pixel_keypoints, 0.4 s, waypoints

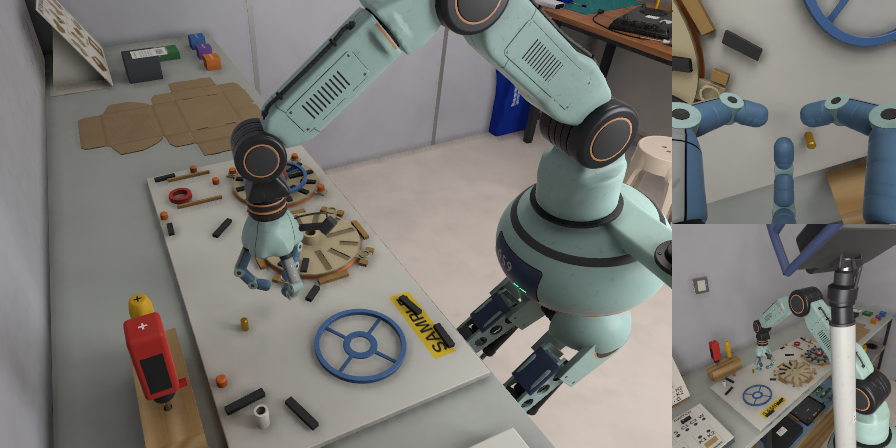R -93 106 875, 7 83 55, -44 52 -73, 30, tips 0 -23 132, 20 12 132, -20 11 133. Base. Camera 678, 0 -80 -60

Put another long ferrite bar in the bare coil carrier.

R449614327468689347442723344t500500500i500500500m501500500 B500500500
